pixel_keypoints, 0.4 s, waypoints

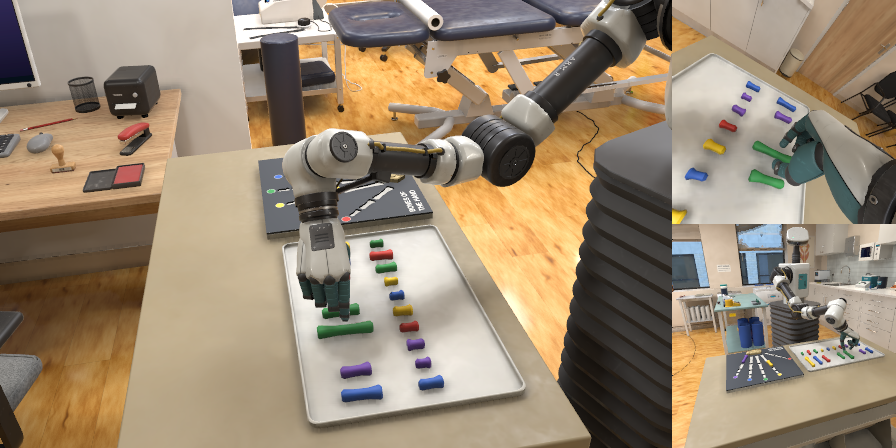R 12 125 961, 16 84 52, 3 52 -85, 10, tips 15 29 124, 16 65 125, 6 43 74, -10 40 66, -21 39 59. Base. Camera 1458, -6 -85 -52

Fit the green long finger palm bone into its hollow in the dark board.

R496550503507636501508653505t500500500i500500500m500500500r500500500l500500500 B500500500
